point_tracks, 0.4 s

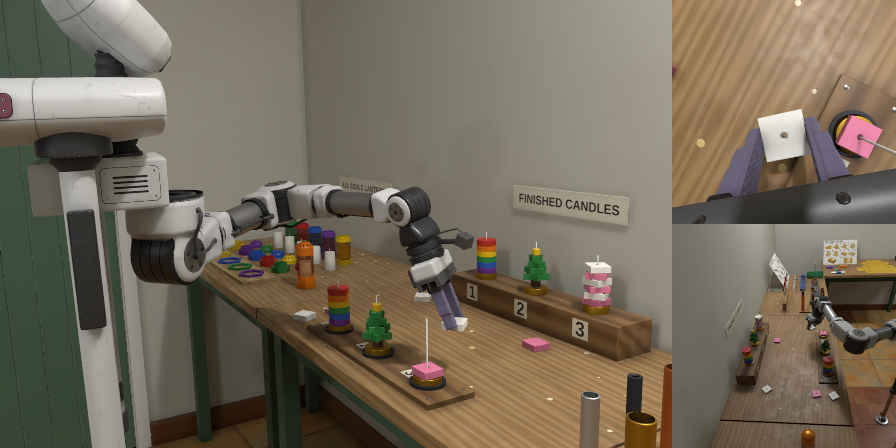R 218 176 1171, 37 93 0, -41 17 -90, 39. Base. Camera 483, -3 -99 -17
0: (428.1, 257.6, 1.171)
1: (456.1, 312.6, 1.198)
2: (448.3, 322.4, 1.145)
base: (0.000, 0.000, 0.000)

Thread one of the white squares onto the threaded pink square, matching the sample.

0: (402.5, 232.7, 1.137)
1: (431.8, 291.7, 1.154)
2: (419.0, 299.2, 1.110)
